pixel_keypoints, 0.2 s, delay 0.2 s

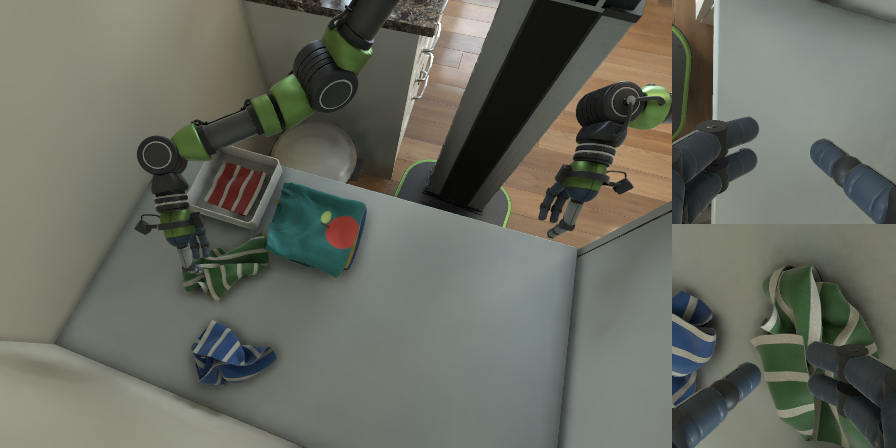R -302 81 781, 7 71 71, -14 -69 71, 29, tips 0 -24 145, 12 22 146, -12 23 147. L 448 -2 737, -8 71 70, -28 65 -70, 34, tips 0 26 145, 12 -25 147, -12 -25 147. Base. Camera 831, -5 -37 -93

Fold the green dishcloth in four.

R348496548370570524372546534t500500500i500500500m500500500 L745428500715512497711484503t500500500i500500500m500500500 B500500500
